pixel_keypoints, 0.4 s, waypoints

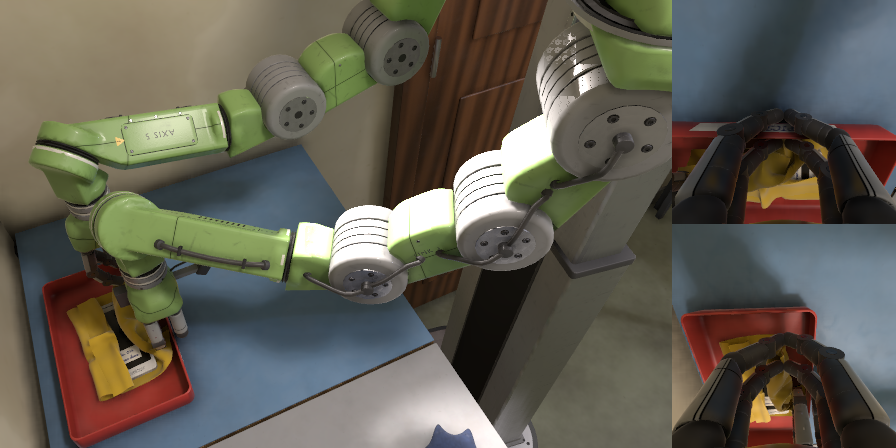R -350 73 941, -1 66 76, 90 -32 29, 0, tips 18 -4 147, 18 5 148, -18 6 147, -18 -8 147. L -265 167 915, -1 66 75, 44 68 -59, 0, tips 19 6 147, 18 -8 147, -18 -8 146, -18 9 147. Base. Camera 820, 1 -66 -75

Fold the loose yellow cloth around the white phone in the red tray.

R264492500t500528482i500459469m500462472r500540472 L316591501336664501332650501t500494500i500507500m500504500r500496500 B500500500
